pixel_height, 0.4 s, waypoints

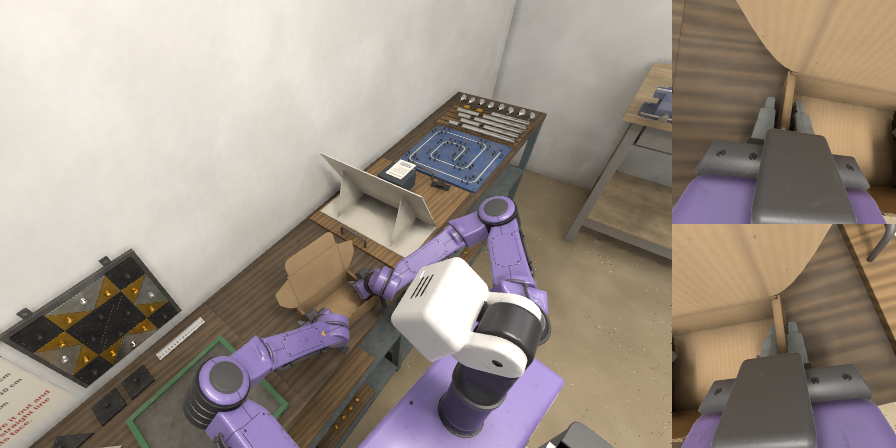R -21 947 637, -44 73 52, 76 0 65, 14. L -172 946 507, -45 72 52, 76 0 65, 26. Base. Camera 976, -6 72 69, 100 9 0

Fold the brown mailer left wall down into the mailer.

R354282027501500501498 L307317083496500496500
